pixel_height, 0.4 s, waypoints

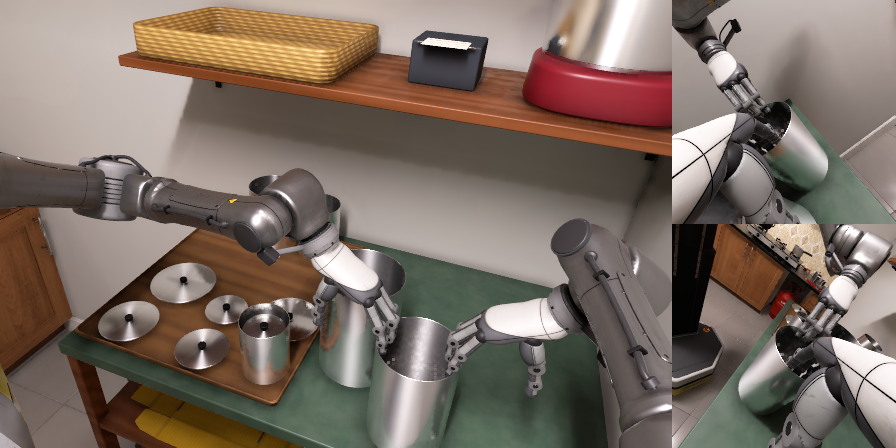R 256 547 476, 0 100 0, -92 0 39, 96, tips 10 -3 134, 25 110 135, 7 107 136, -12 110 131. L 46 548 563, 0 100 0, -92 0 39, 97, tips 10 4 134, 24 -111 134, 6 -108 135, -11 -109 131. Base. Camera 733, 3 52 85, 100 -5 0

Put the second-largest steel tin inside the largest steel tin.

R496376192499500500485t500500499i500492501m499497499r500493501 L346328190500500500485t500500500i500510503m500504501r500505501 B500500500
